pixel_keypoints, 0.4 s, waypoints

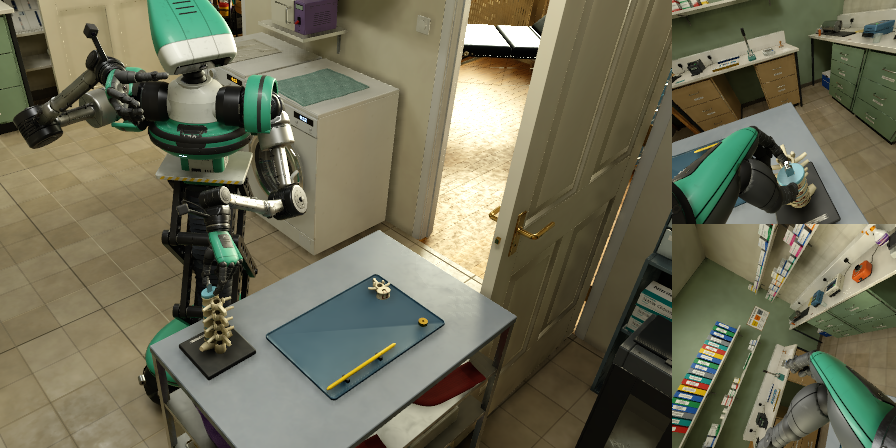R -398 -284 1261, 94 14 -30, -30 71 -64, 96, tips 15 -12 123, 21 106 124, 4 106 125, -13 107 122, -28 104 102. L -313 155 1481, -35 89 28, -68 -45 58, 19, tips 15 -24 124, 15 -71 125, 6 -45 63, -11 -43 56, -22 -42 52. Base. Camera 1190, 5 -83 -56

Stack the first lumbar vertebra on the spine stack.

R268295500 L404497502383554505396569499t500513500i500488500m500502507r500502506l501502505 B500500500
